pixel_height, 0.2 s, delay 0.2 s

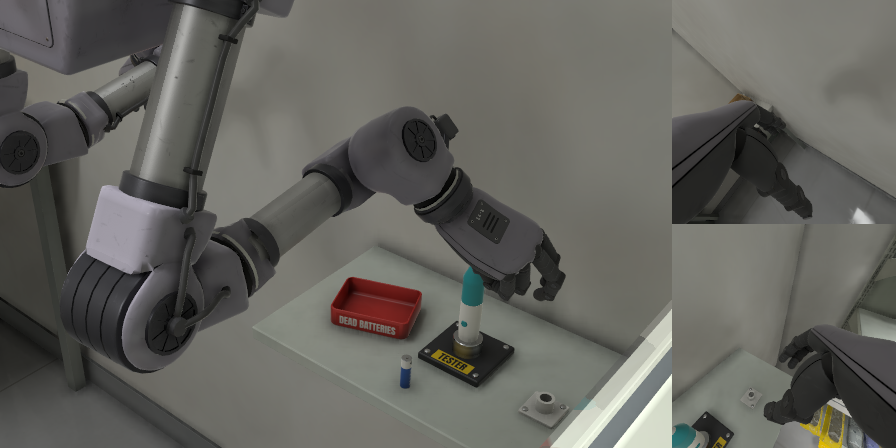R 203 571 842, 21 91 36, 87 0 -50, 60, tips 15 9 124, 24 85 126, 5 84 125, -11 41 66, -27 38 60. L -284 622 1375, 2 100 4, 40 3 -92, 96, tips 15 12 123, 26 -105 124, 5 -106 125, -16 -106 122, -40 -102 103. Base. Camera 818, 0 52 86, 100 -1 0

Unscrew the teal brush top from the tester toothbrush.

R510274247500500500499t500500500i500500500m500501500r500500500l500501500 B521543500
